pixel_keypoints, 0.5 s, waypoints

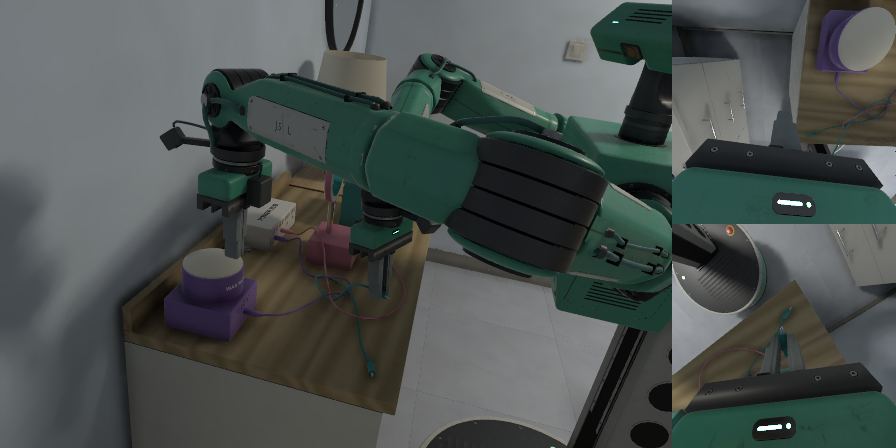R 71 106 821, -2 93 36, -64 26 -72, 11. L -143 34 700, -12 90 41, 37 -34 86, 0. Base. Camera 588, 12 -90 -41

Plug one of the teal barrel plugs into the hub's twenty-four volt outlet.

R534450509533544517531553523 L401413500 B500500500
